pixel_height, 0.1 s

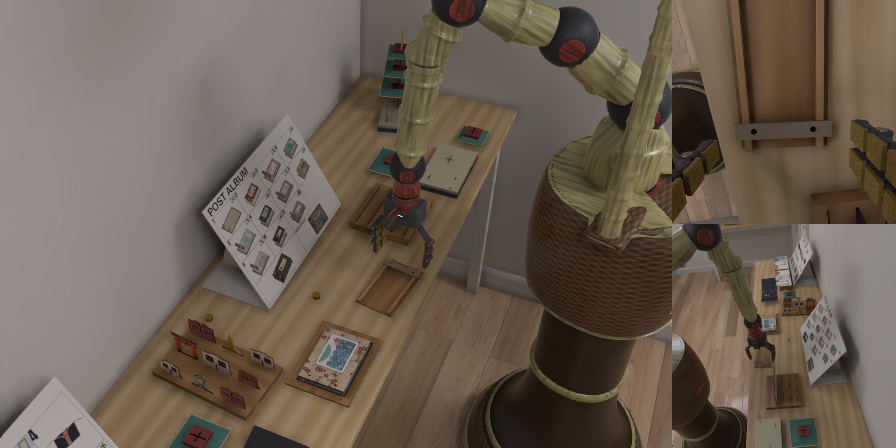R 145 1385 1405, 0 100 0, -85 0 52, 115. Base. Camera 1447, -1 67 74, 100 1 0

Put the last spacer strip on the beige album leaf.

R401263031500500500497 B500500500
